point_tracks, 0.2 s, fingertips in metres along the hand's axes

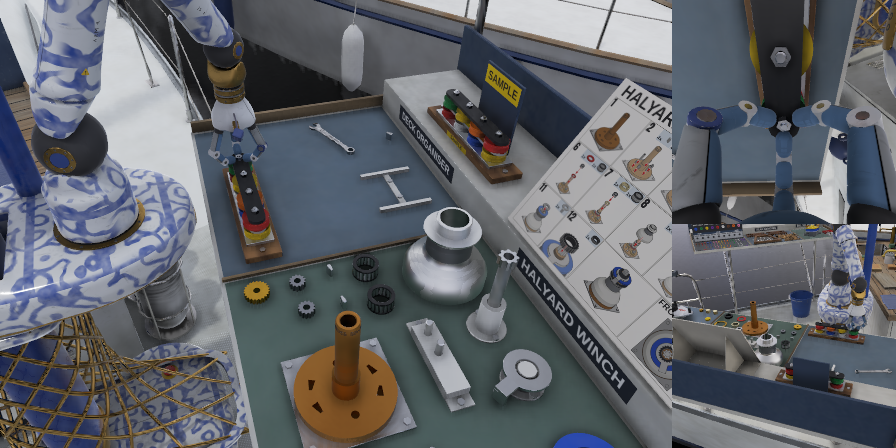R -211 -141 1133, -1 75 66, -97 -17 19, 20, tips 0 -17 132, 16 9 132, -15 9 132. Base. Camera 1577, 1 -75 -66
0: (231.2, 109.0, 1.054)
1: (246.6, 159.7, 1.129)
2: (229.7, 157.0, 1.137)
3 thumb: (0.000, -0.017, 0.132)
4 index: (0.016, 0.009, 0.132)
5 middle: (-0.015, 0.009, 0.132)
base: (0.000, 0.000, 0.000)

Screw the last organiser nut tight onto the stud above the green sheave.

0: (231.2, 109.1, 1.053)
1: (247.2, 158.3, 1.134)
2: (228.9, 158.6, 1.132)
3 thumb: (0.000, -0.018, 0.132)
